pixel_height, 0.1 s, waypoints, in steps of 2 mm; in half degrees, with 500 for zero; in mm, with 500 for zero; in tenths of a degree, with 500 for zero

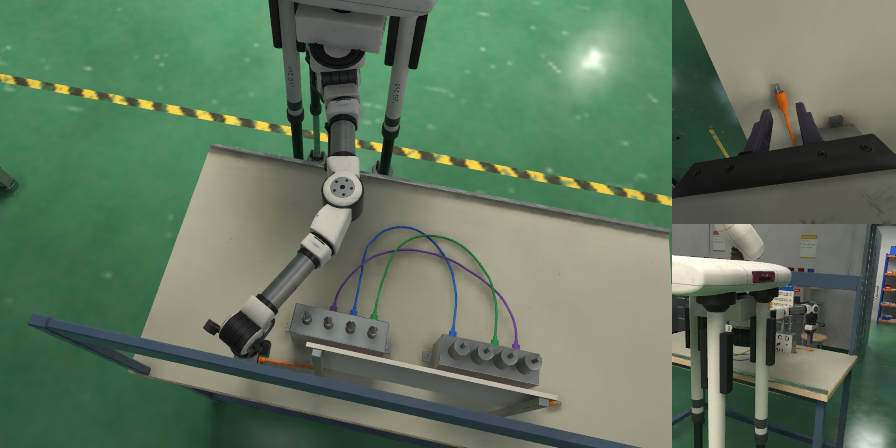R -177 1230 222, -1 100 1, 16 0 99, 34. Base. Camera 2149, 1 91 41, 100 -1 0

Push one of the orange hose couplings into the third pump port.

R254353458500499500500 B500500500
